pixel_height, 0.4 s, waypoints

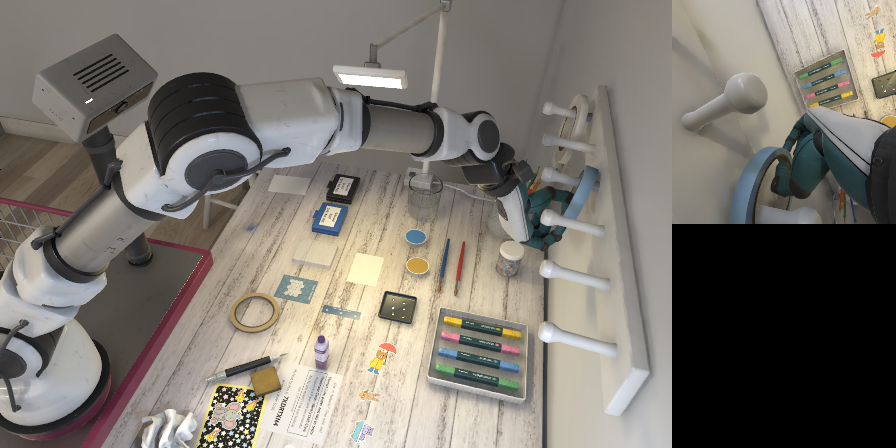R 360 592 645, 95 23 18, -18 95 -27, 8, tips 17 27 107, 19 57 108, 6 43 74, -10 40 66. Camera 900, -1 68 74, 100 1 0

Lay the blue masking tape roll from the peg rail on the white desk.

R567220309500499500492t501517493i502485492m500500495r500500495
